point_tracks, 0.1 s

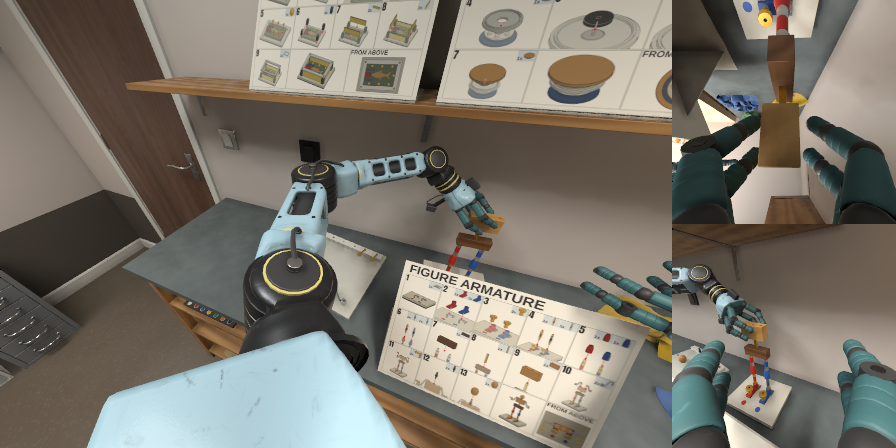R 513 94 387, -10 -55 83, 100 -6 8, 112, tips 19 -66 131, 19 66 131, -19 66 131, -19 -66 131. L 398 -10 603, 74 66 16, 37 -59 72, 44, tips 19 30 131, 19 -30 131, -19 -30 131, -19 28 131. Base. Head 72 38. Camera 653, 0 -78 -62
0: (742.9, 347.7, 0.288)
1: (597.1, 280.3, 0.382)
2: (665.1, 274.4, 0.392)
3: (0.019, -0.066, 0.131)
4: (0.019, 0.066, 0.131)
5: (-0.019, 0.066, 0.131)
6: (-0.019, -0.066, 0.131)
10: (453.8, 188.9, 0.584)
11: (481.5, 212.7, 0.626)
12: (483.9, 226.5, 0.581)
13: (0.019, 0.030, 0.131)
14: (0.019, -0.030, 0.131)
15: (-0.019, -0.030, 0.131)
16: (-0.019, 0.028, 0.131)
base: (0.000, 0.000, 0.000)
head: (1.264, 0.668)

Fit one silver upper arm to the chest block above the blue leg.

0: (743.1, 347.9, 0.288)
1: (597.2, 280.4, 0.382)
2: (665.3, 274.5, 0.392)
10: (454.6, 185.9, 0.578)
11: (482.6, 210.4, 0.620)
12: (485.0, 223.4, 0.576)
13: (0.019, 0.029, 0.131)
14: (0.019, -0.029, 0.131)
15: (-0.019, -0.029, 0.131)
16: (-0.019, 0.029, 0.131)
